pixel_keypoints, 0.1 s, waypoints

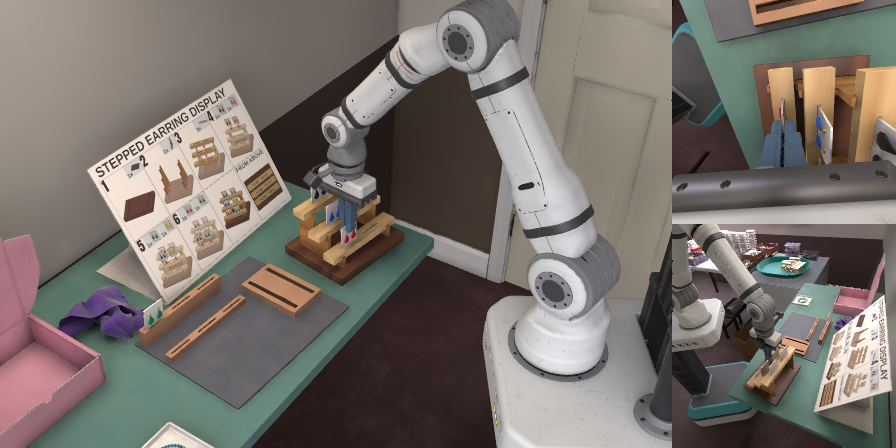R 25 0 1674, 3 81 59, -74 -37 56, 2. Base. Camera 1111, -1 -80 -60

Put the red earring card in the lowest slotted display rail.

R510423500517504498504494502 B500500500
